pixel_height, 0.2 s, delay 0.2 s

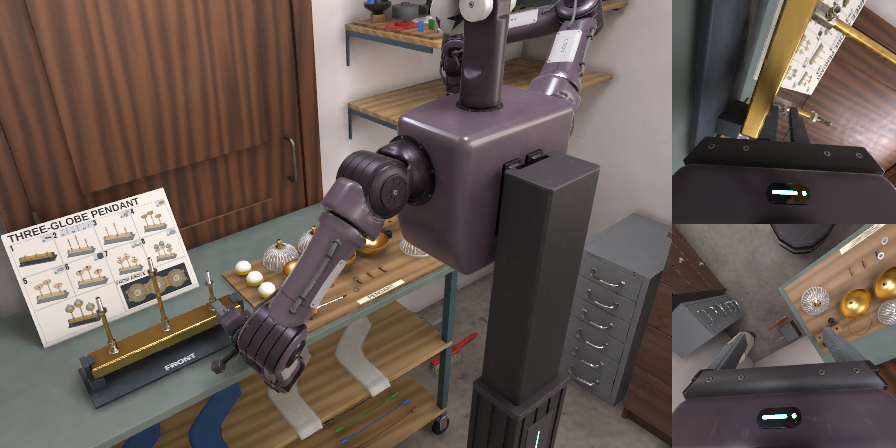R 319 568 1465, 7 100 -4, -99 6 -13, 110. L -322 838 1082, -59 0 80, -26 -94 -20, 15. Base. Camera 933, -2 49 87, 100 4 0

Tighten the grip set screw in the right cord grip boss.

R458138365500500500500 L219308095532500456485 B500500500
